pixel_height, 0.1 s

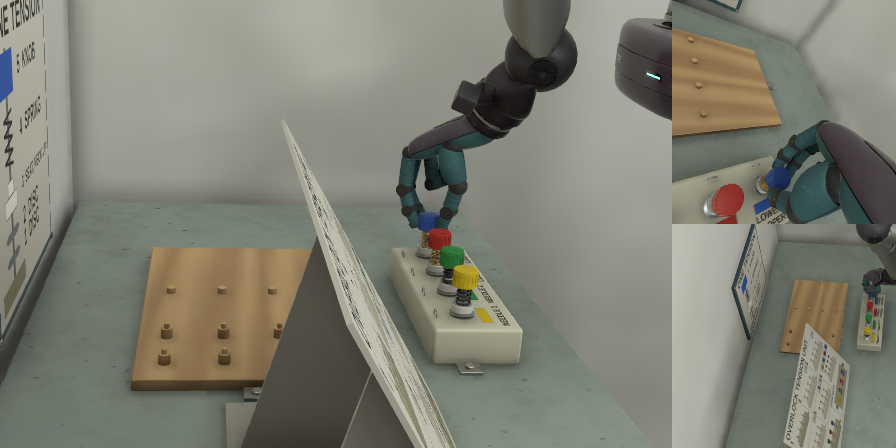R 130 347 1127, 0 100 0, -78 0 63, 16, tips 15 30 124, 23 61 125, 6 59 124, -10 43 56, -22 42 51. Base. Camera 423, 2 30 95, 100 -5 0

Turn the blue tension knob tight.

R429217077500549500485t503522492i498489497m500493496r500500500l501499501 B500500500
